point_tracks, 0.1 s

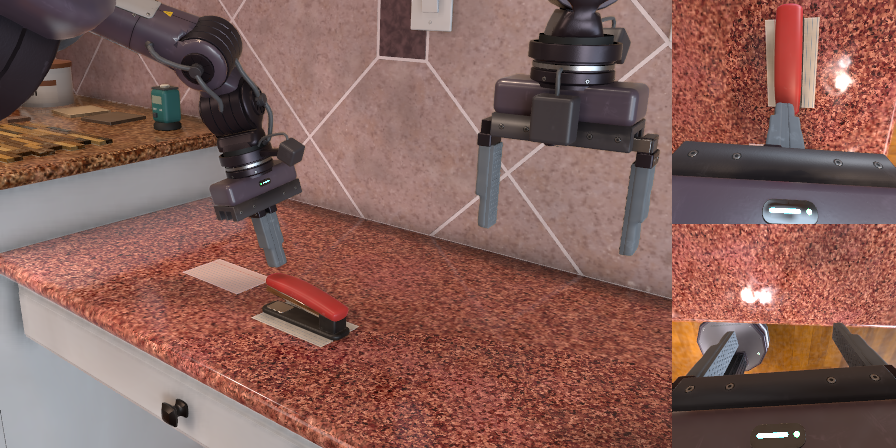R 186 1 609, -1 95 32, 83 18 -52, 110. L -82 44 968, 24 93 28, -71 36 -60, 0. Camera 429, 1 -95 -32
0: (570.1, 80.8, 0.571)
1: (482.3, 210.5, 0.643)
2: (634.8, 238.5, 0.575)
10: (250.2, 171.3, 0.934)
11: (268.9, 258.6, 0.962)
12: (280.1, 252.8, 0.974)

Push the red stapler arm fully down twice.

0: (569.9, 80.8, 0.571)
1: (482.3, 210.6, 0.643)
2: (634.8, 238.5, 0.574)
10: (250.0, 177.2, 0.936)
11: (268.5, 264.3, 0.963)
12: (280.1, 258.3, 0.976)
